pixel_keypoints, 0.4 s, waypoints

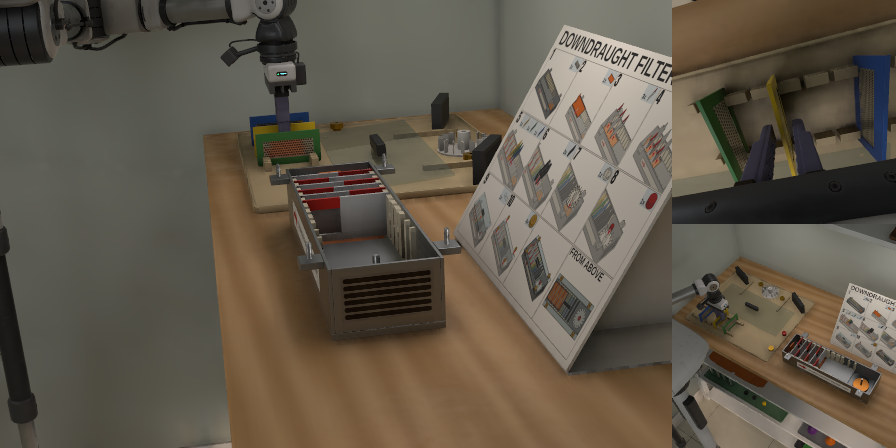R -92 -168 1792, 6 95 31, -14 -30 94, 20. Base. Camera 1232, -6 -95 -30

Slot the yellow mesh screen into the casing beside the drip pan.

R442256500447358505446355495
